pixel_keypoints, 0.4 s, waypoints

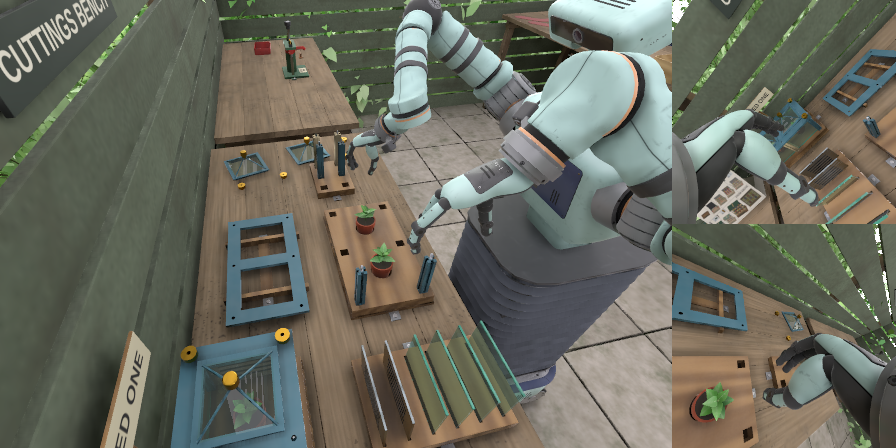R 66 -140 850, 1 72 69, -82 -39 42, 34, tips 13 16 104, 20 63 105, 5 62 105. L 147 15 434, 1 72 69, 98 -14 14, 81, tips 13 10 103, 18 -89 104, 3 -90 105. Base. Camera 690, -1 -72 -69

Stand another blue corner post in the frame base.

R497312614501380601493369605t500501500i500500500m500500500 L640394501649507500576524500 B500500500
